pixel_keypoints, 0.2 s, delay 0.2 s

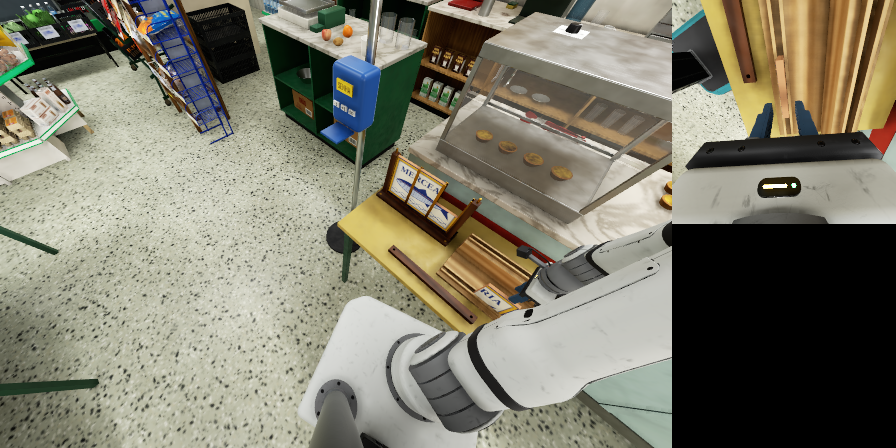R 526 204 649, 1 53 85, 74 -57 36, 32. Base. Camera 812, 0 -54 -84

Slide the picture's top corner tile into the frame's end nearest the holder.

R711585512674614510681595510
